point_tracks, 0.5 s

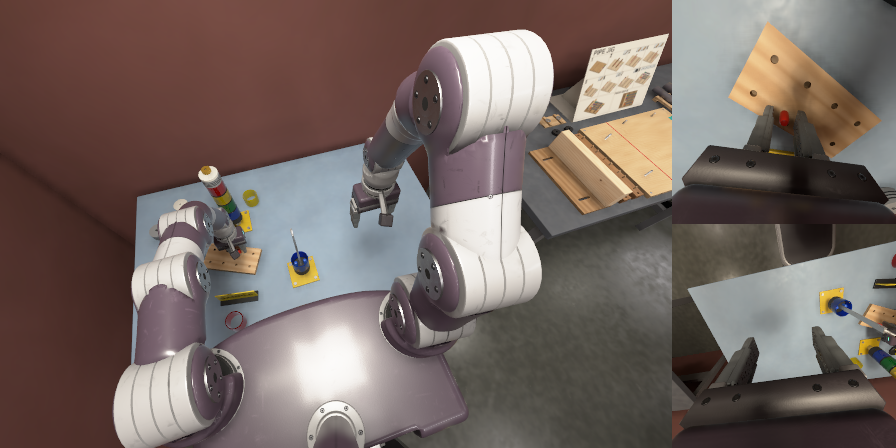R 88 -19 710, 0 49 87, -95 26 -15, 76. L -363 97 1051, 0 49 87, -95 28 -15, 30. Base. Camera 1000, 0 -49 -87
0: (375.8, 187.0, 0.605)
1: (387.5, 210.8, 0.717)
2: (351.9, 220.5, 0.703)
10: (226.8, 234.2, 0.947)
11: (230.8, 251.0, 1.047)
12: (244.4, 247.1, 1.055)
base: (0.000, 0.000, 0.000)

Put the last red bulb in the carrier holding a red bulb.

0: (375.8, 186.9, 0.605)
1: (387.5, 210.8, 0.717)
2: (351.9, 220.5, 0.703)
10: (226.0, 233.8, 0.943)
11: (234.2, 249.5, 1.046)
12: (239.7, 248.0, 1.049)
